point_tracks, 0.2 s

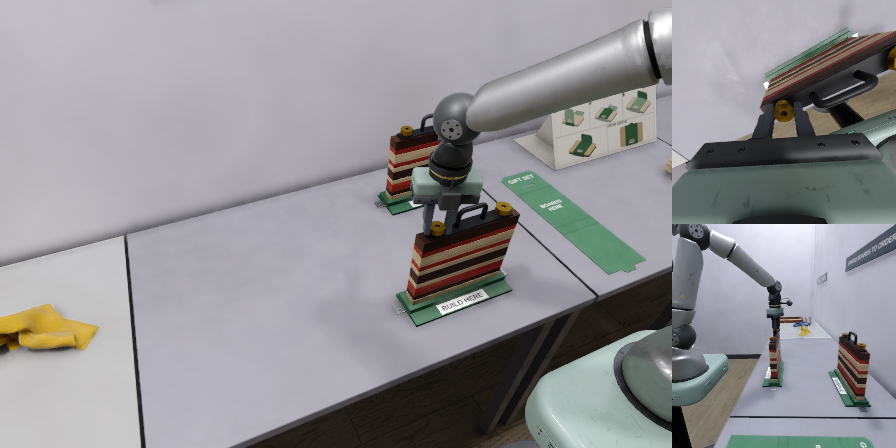R 188 5 812, 1 74 68, 100 -1 -1, 27. Camera 777, -1 -74 -68
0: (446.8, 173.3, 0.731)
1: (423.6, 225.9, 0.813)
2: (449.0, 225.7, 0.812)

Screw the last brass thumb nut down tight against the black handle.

0: (446.8, 173.2, 0.731)
1: (431.0, 224.1, 0.816)
2: (441.5, 227.3, 0.809)
